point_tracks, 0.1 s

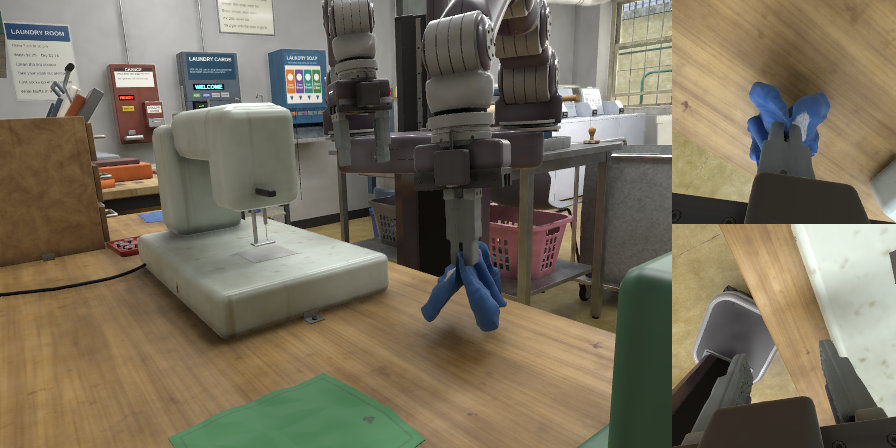R 47 -112 797, 10 99 12, -93 13 -35, 60. L 145 33 534, 6 99 10, -85 0 52, 2. Camera 1029, -6 -98 -21
0: (356.8, 82.4, 0.783)
1: (384.6, 153.9, 0.811)
2: (341.2, 157.9, 0.783)
10: (460.3, 144.1, 0.522)
11: (454.1, 251.9, 0.540)
12: (474.0, 252.6, 0.529)

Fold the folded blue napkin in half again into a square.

0: (356.8, 82.4, 0.783)
1: (384.7, 153.8, 0.812)
2: (341.2, 157.9, 0.784)
10: (459.8, 142.0, 0.521)
11: (455.1, 250.3, 0.537)
12: (473.1, 250.8, 0.526)
